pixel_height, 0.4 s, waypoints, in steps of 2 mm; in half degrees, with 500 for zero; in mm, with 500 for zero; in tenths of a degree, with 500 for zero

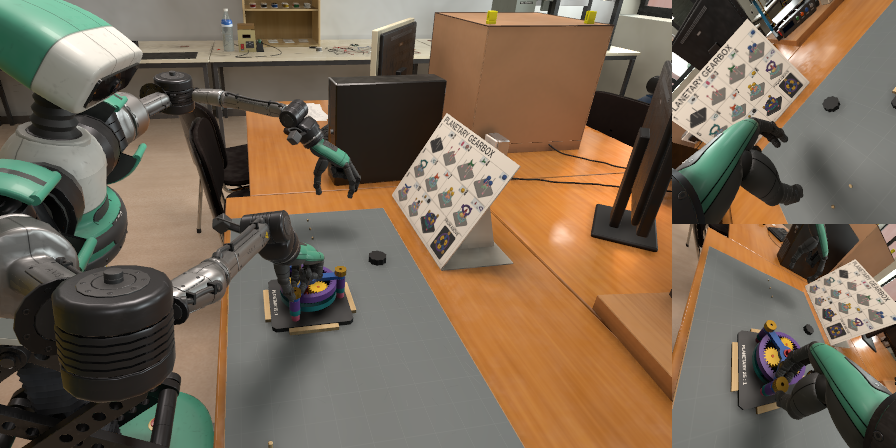R -73 553 724, -1 100 -1, 42 1 91, 15, tips 11 33 123, 24 62 124, 6 64 125, -10 40 63, -21 40 57. L 5 516 1099, 0 100 0, -99 0 11, 67, tips 15 -6 124, 24 -88 125, 6 -87 125, -10 -40 66, -21 -39 60. Base. Camera 1377, 1 49 87, 100 -2 0

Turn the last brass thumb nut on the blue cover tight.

R293289413501581499485t510530487i497485495m499484493r500500495l501501497 L334190431500500500499t500500500i500500500r500500500l500500500 B500500500
